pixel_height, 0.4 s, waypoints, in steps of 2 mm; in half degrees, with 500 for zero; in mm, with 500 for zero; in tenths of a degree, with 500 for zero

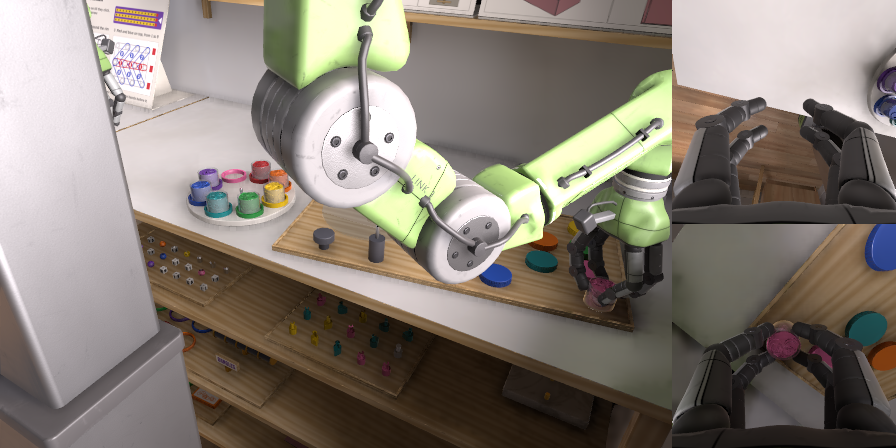R 377 440 566, 0 100 0, -41 0 91, 19, tips 19 -18 146, 18 17 145, -18 17 145, -18 -18 146. L -462 342 949, 0 100 0, 96 0 -29, 40, tips 18 28 147, 18 -28 147, -18 -28 146, -18 28 147. Base. Camera 1277, 0 52 86, 100 -1 0

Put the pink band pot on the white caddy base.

R603266434500500500485t500507498i500490496m500490497r500511496 L095119468500500500501t500500500i500500500m500500500r500501500 B500500500
